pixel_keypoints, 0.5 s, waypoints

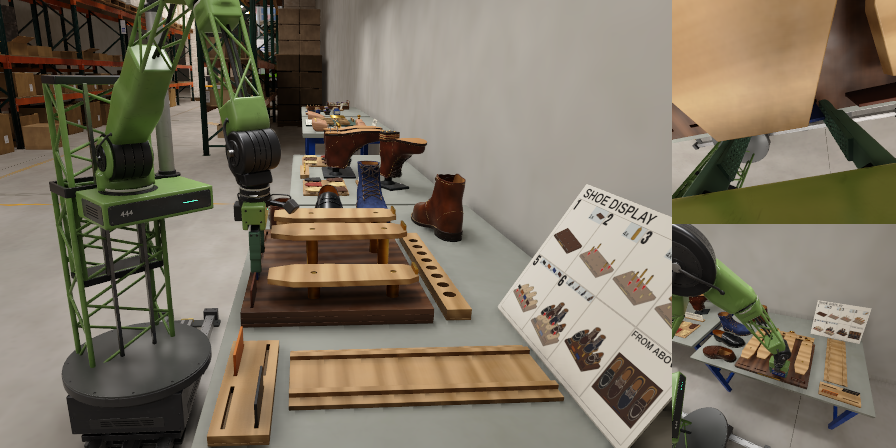R -174 75 1113, -2 93 37, 7 37 -93, 89. Base. Camera 467, 1 -96 -29

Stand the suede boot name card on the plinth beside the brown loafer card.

R419476501423537499420567504 B500500500
